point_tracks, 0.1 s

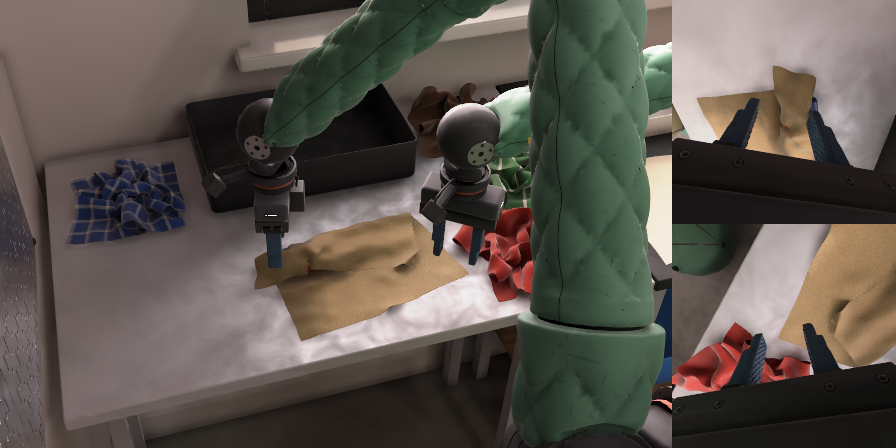R 180 40 1277, 1 76 66, -92 -25 29, 44. L -90 32 1289, 0 75 66, -1 -66 75, 56. Camera 943, 0 -75 -66
0: (462.6, 187.0, 1.199)
1: (475.9, 255.2, 1.268)
2: (434.7, 244.3, 1.287)
10: (271.4, 181.4, 1.211)
11: (276.4, 227.2, 1.318)
12: (274.2, 261.4, 1.260)

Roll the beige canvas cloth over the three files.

0: (464.3, 185.6, 1.210)
1: (477.1, 252.7, 1.280)
2: (435.7, 243.1, 1.296)
10: (262.8, 186.0, 1.210)
11: (271.8, 232.9, 1.315)
12: (262.6, 264.2, 1.263)
